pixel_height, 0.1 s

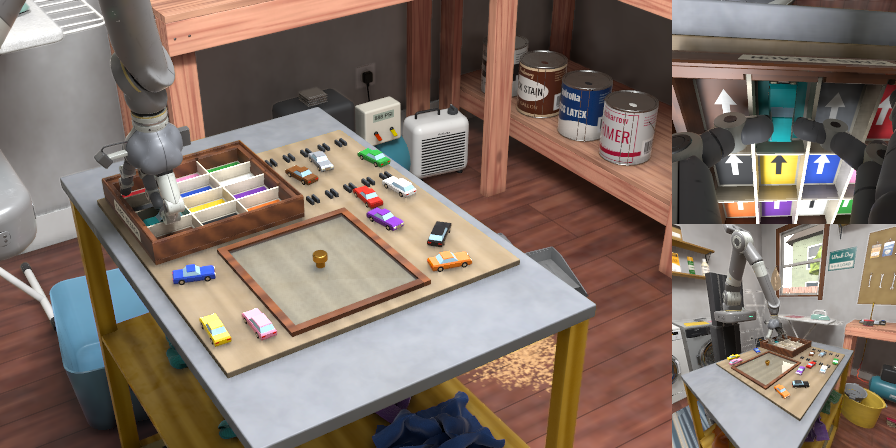R -340 863 1463, -2 100 5, -50 -6 86, 17, tips 0 -22 157, 30 107 171, 0 19 161, -30 105 171. Base. Camera 914, -2 52 85, 100 4 0

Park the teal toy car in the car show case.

R162211051500500500504t500497501i500499500m500501500r500500500 B500500500
